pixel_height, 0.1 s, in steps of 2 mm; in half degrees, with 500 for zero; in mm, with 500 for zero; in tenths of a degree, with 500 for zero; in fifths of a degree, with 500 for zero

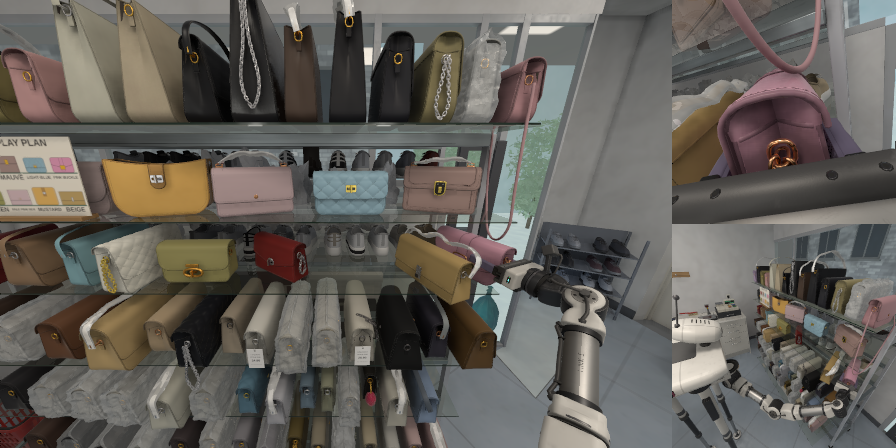R 440 291 609, -38 -6 92, 93 1 38, 67. Base. Head 0 17. Camera 1495, 0 30 96, 100 0 0

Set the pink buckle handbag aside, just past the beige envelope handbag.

R482261594501500500490 B500500500
